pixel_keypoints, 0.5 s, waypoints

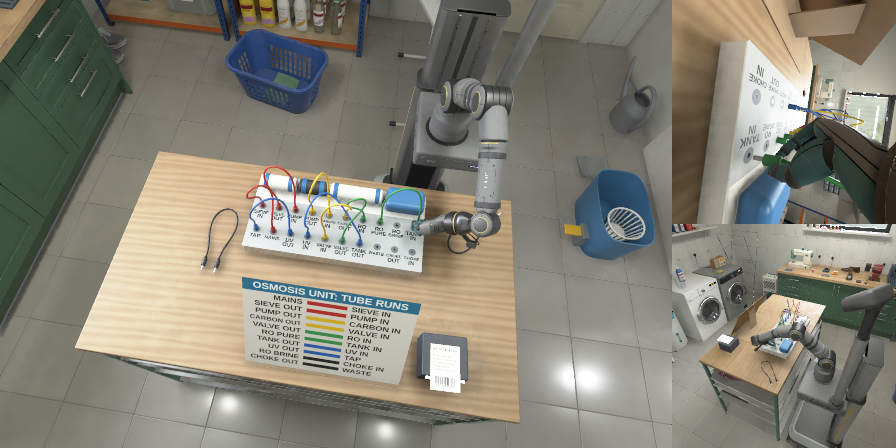R 244 -5 1240, -25 -26 93, -94 29 -17, 1, tips 14 30 104, 14 50 106, 6 37 53. Base. Camera 1191, 2 -45 -89

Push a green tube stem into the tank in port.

R598515506580497505577499506t503521491i503478490m500500500
